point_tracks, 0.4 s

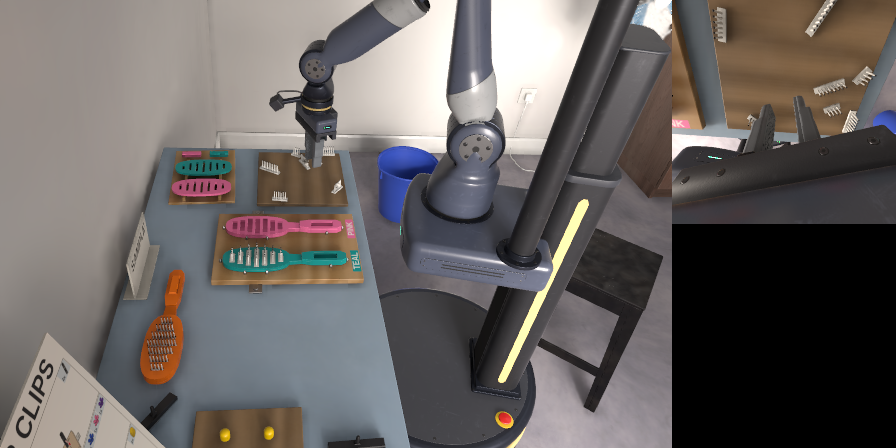R -51 -149 1202, -8 77 63, -45 -59 67, 25. Base. Camera 717, 8 -77 -63
0: (315.3, 108.2, 1.127)
1: (316.5, 161.9, 1.187)
2: (308.1, 151.8, 1.217)
base: (0.000, 0.000, 0.000)

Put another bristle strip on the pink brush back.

0: (321.1, 98.2, 1.189)
1: (323.0, 149.3, 1.251)
2: (313.2, 140.3, 1.279)
